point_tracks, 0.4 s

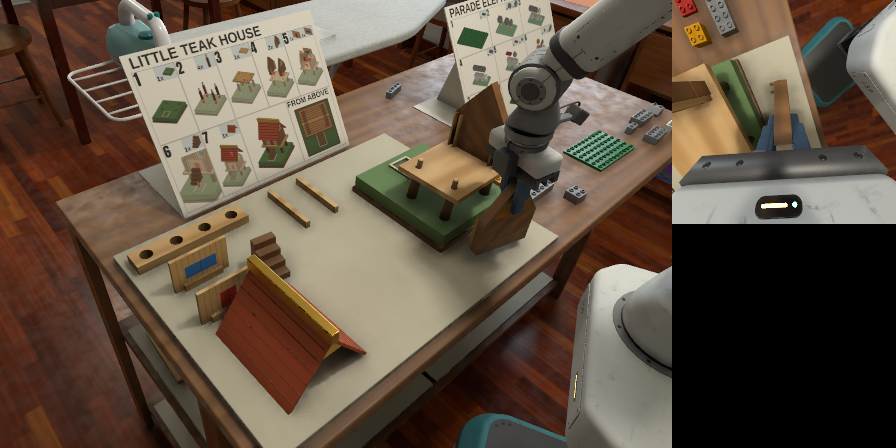R 292 -37 870, 5 72 69, 46 60 -66, 18. Base. Camera 651, 5 -75 -66
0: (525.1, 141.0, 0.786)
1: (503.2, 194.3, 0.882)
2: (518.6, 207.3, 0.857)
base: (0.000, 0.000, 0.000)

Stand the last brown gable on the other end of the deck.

0: (514.6, 117.3, 0.743)
1: (498.8, 180.0, 0.831)
2: (504.8, 187.5, 0.817)
